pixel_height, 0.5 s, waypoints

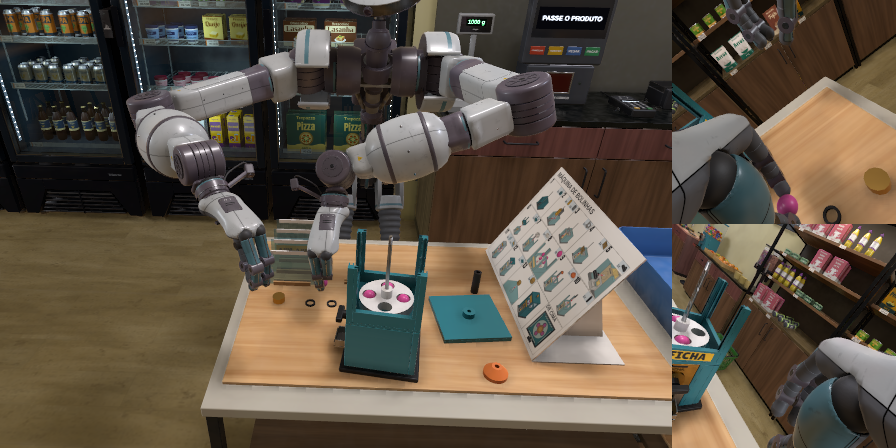R -148 557 760, 17 95 -25, 52 -30 -80, 20, tips 22 38 153, 34 78 154, 9 79 154. L -22 674 913, 2 100 0, 10 0 99, 9, tips 21 -36 153, 24 -76 154, 9 -55 80. Base. Camera 764, 1 50 87, 100 -1 0

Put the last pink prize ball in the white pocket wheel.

R253275208500500500500t500500500m500500500 L335247228500462490491t501491498i501508498m500500500 B500500500
